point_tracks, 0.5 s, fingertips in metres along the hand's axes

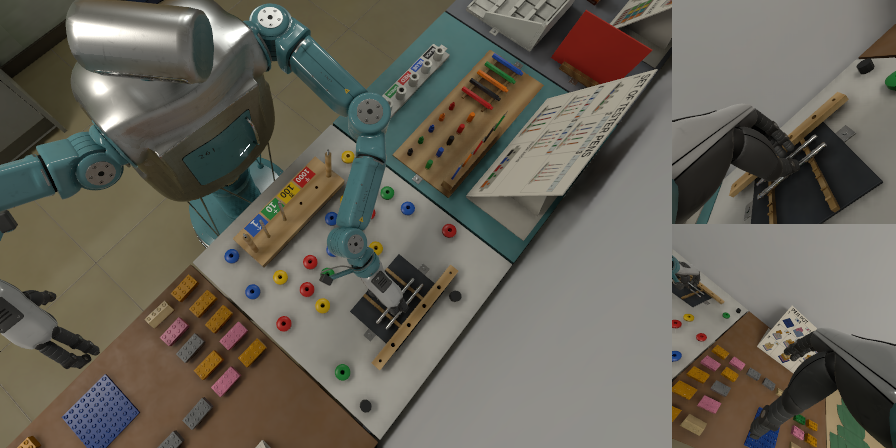R -420 158 644, -1 30 95, 68 70 -22, 96, tips 15 -12 123, 21 106 124, 4 106 125. L 128 196 999, 20 47 86, -73 -52 45, 13, tips 15 -33 125, 21 -61 126, 4 -61 125. Base. Camera 1882, 1 -31 -95
0: (10.9, 317.0, 0.530)
1: (48.3, 296.2, 0.657)
2: (88.0, 352.0, 0.631)
3 thumb: (0.015, -0.012, 0.123)
4 index: (0.021, 0.106, 0.124)
5 middle: (0.004, 0.106, 0.125)
10: (382.7, 287.1, 0.896)
11: (382.2, 299.5, 1.007)
12: (392.8, 307.7, 0.992)
13 thumb: (0.015, -0.033, 0.125)
14 index: (0.021, -0.061, 0.126)
15 middle: (0.004, -0.061, 0.125)
base: (0.000, 0.000, 0.000)

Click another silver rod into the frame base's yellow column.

0: (10.8, 316.9, 0.530)
1: (48.3, 296.1, 0.657)
2: (88.0, 351.9, 0.631)
10: (383.3, 288.5, 0.904)
11: (382.8, 300.3, 1.015)
12: (393.2, 308.4, 1.000)
13 thumb: (0.015, -0.034, 0.125)
15 middle: (0.004, -0.060, 0.126)
